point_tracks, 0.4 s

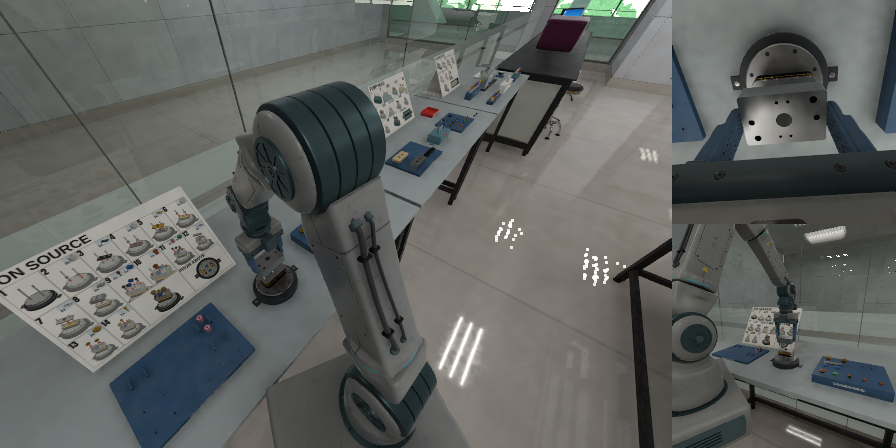R -193 98 688, 0 70 71, 63 -55 55, 78. Base. Camera 698, 0 -70 -71
0: (257.1, 228.6, 0.603)
1: (252.6, 269.2, 0.662)
2: (279.6, 247.2, 0.715)
base: (0.000, 0.000, 0.000)

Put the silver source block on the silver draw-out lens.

0: (258.6, 232.8, 0.615)
1: (255.4, 271.1, 0.676)
2: (279.3, 251.5, 0.725)
